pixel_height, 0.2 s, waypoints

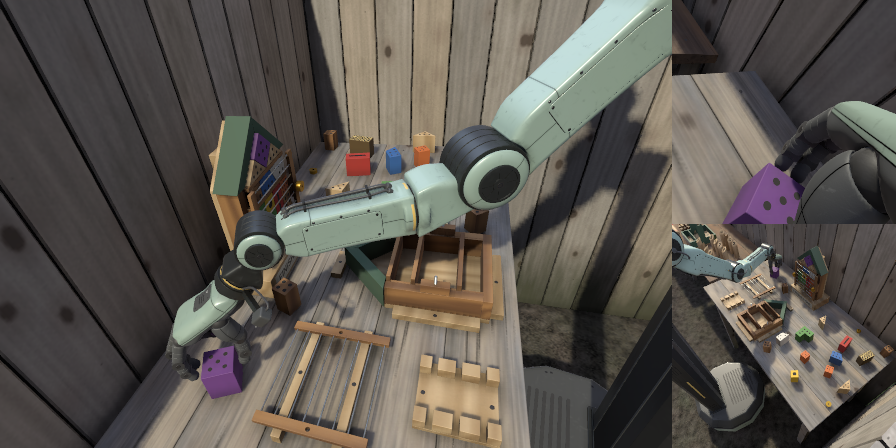R -266 573 397, 0 100 0, -98 0 -19, 69, tips 19 12 149, 31 100 150, 8 100 150, -13 48 79. Base. Camera 637, -6 59 80, 99 10 0

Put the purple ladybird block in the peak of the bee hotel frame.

R217361064500500500495t500504500i500496500m500497500r500500500
